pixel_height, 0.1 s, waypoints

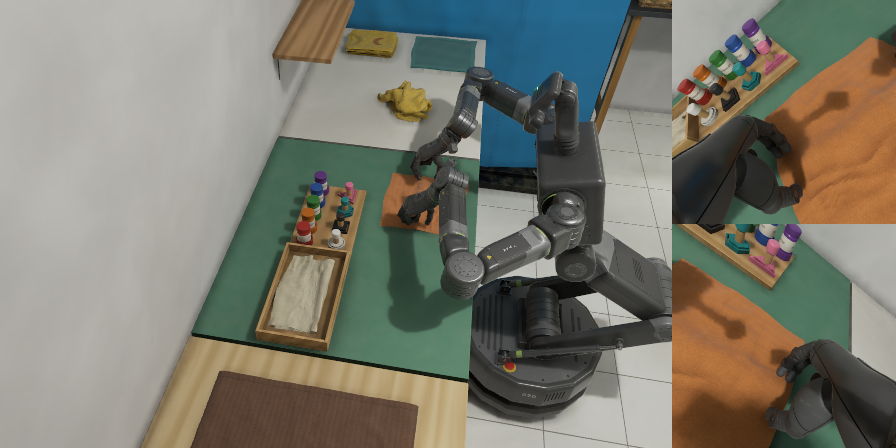R 292 1299 1514, 9 99 -9, -97 11 24, 40, tips 15 20 124, 24 75 125, 6 75 125, -10 40 66, -22 39 60. L 239 1299 1306, 12 99 4, 95 -11 -29, 41, tips 15 -19 125, 23 -75 126, 6 -75 125, -9 -40 66, -22 -39 60. Base. Camera 1327, -1 71 71, 100 1 0

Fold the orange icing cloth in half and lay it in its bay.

R427175026500500501501t500499500i500501500m500501500r500500500l500500500 L418220026500500500501t500501500i500500500m500500500r500500500l500500500 B500499500
